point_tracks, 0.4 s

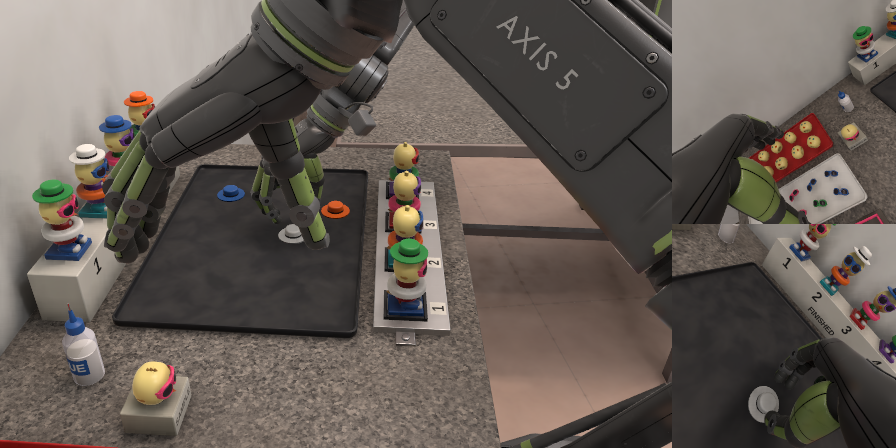R -66 -20 928, 1 84 54, -98 12 -16, 33, tips 15 23 124, 24 71 125, 6 71 125, -10 40 66, -21 39 60. L -73 4 419, 0 84 54, 100 4 -7, 96, tips 15 12 123, 21 -106 124, 4 -106 125, -13 -107 122, -28 -104 102. Base. Camera 530, 0 -84 -54
0: (286.7, 135.9, 0.864)
1: (308.6, 207.8, 0.933)
2: (273.2, 211.8, 0.924)
3: (0.015, 0.023, 0.124)
4: (0.024, 0.071, 0.125)
5: (0.006, 0.071, 0.125)
6: (-0.010, 0.040, 0.066)
7: (-0.021, 0.039, 0.060)
10: (206.4, 51.9, 0.354)
11: (312.7, 232.0, 0.415)
12: (142.7, 225.6, 0.423)
13: (0.015, 0.012, 0.123)
14: (0.021, -0.106, 0.124)
15: (0.004, -0.106, 0.125)
16: (-0.013, -0.107, 0.122)
17: (-0.028, -0.104, 0.102)
base: (0.000, 0.000, 0.000)

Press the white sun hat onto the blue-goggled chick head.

0: (287.5, 152.7, 0.878)
1: (306.6, 222.7, 0.946)
2: (276.8, 226.2, 0.938)
3: (0.015, 0.027, 0.124)
4: (0.024, 0.067, 0.125)
5: (0.006, 0.067, 0.125)
10: (205.7, 52.3, 0.355)
11: (312.2, 232.1, 0.415)
12: (142.3, 225.7, 0.423)
